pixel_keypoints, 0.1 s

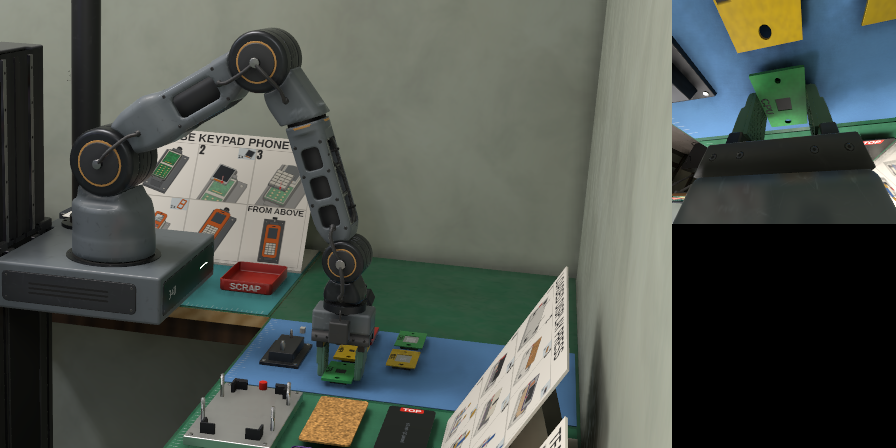R 8 236 1839, -5 97 24, 98 10 -18, 50. Base. Camera 692, 5 -97 -24

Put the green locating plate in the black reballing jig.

R508606500486707499524713500 B500500500
